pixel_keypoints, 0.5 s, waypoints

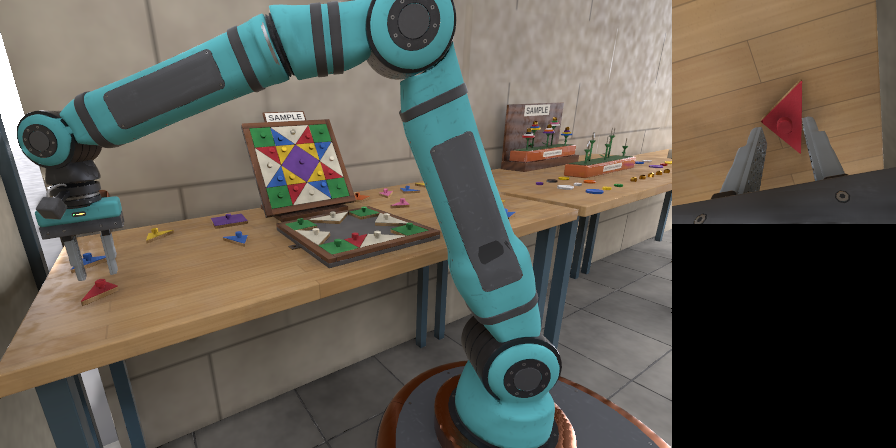R -419 80 617, 4 95 30, -89 17 -42, 36. Camera 286, -4 -95 -29

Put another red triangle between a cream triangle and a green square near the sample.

R248485513
